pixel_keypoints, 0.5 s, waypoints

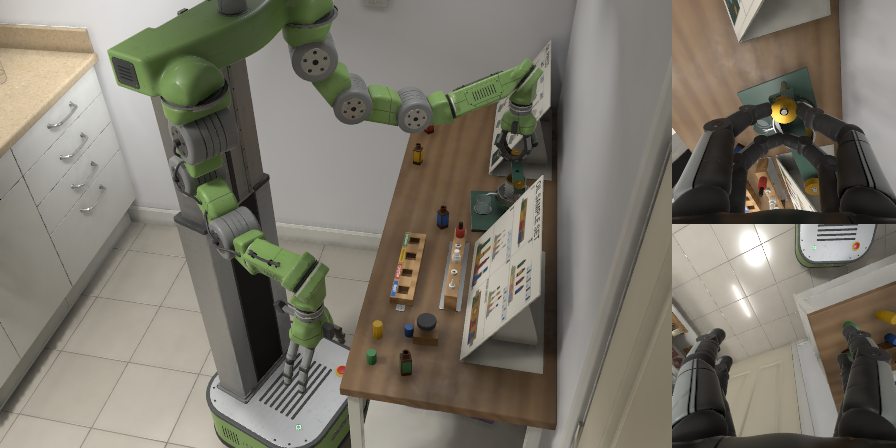R -44 288 1468, 6 75 66, 55 -57 61, 126, tips 18 -74 147, 18 74 147, -18 74 147, -18 -74 147. L 511 -196 1971, 6 75 66, 87 28 -40, 22, tips 19 18 146, 18 -19 146, -18 -6 141, -18 4 141. Base. Camera 1350, -6 -75 -66

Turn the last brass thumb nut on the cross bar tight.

R474645500459736500497665500i500500500m500500500r500500500 L679342501678398502670393501t500471486i500538479m500522487r500478487 B500500500
